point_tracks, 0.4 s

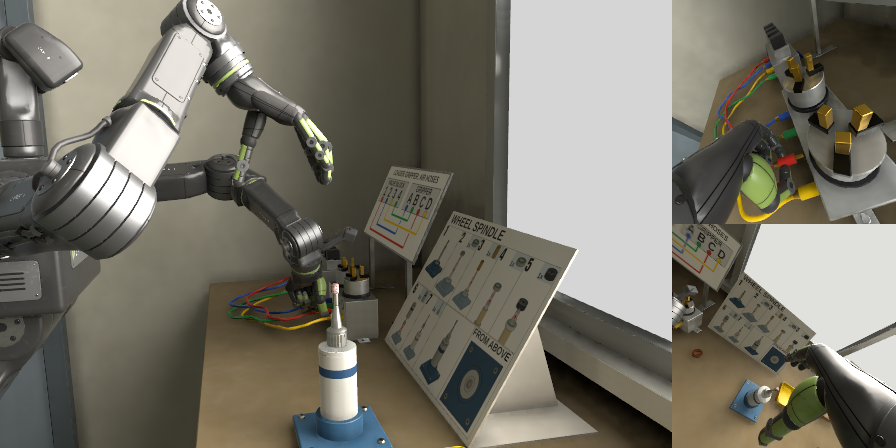R -77 -66 784, 3 99 15, 98 -6 19, 96, tips 15 -12 123, 21 106 124, 4 106 125, -13 107 122, -28 104 102. L -30 202 1224, 26 95 14, 30 6 -95, 3, tips 17 -34 106, 18 -58 108, 7 -45 63, -10 -42 56, -22 -42 51. Base. Camera 418, -3 -99 -15
0: (275.8, 87.3, 0.766)
1: (237.4, 177.2, 0.773)
2: (320.5, 173.9, 0.795)
3: (0.015, -0.012, 0.123)
4: (0.021, 0.106, 0.124)
5: (0.004, 0.106, 0.125)
6: (-0.013, 0.107, 0.122)
7: (-0.028, 0.104, 0.102)
10: (306.1, 263.9, 1.207)
11: (322.5, 317.1, 1.213)
12: (319.7, 314.8, 1.235)
13: (0.017, -0.034, 0.106)
14: (0.018, -0.058, 0.108)
15: (0.007, -0.045, 0.063)
16: (-0.010, -0.042, 0.056)
17: (-0.022, -0.042, 0.051)
base: (0.000, 0.000, 0.000)

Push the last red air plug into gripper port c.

0: (275.5, 87.2, 0.766)
1: (237.0, 177.1, 0.773)
2: (320.2, 173.8, 0.795)
10: (311.5, 263.5, 1.210)
11: (328.0, 316.3, 1.217)
12: (325.3, 314.4, 1.236)
13: (0.019, -0.037, 0.105)
14: (0.019, -0.052, 0.105)
15: (0.007, -0.044, 0.064)
16: (-0.010, -0.043, 0.056)
17: (-0.021, -0.042, 0.051)
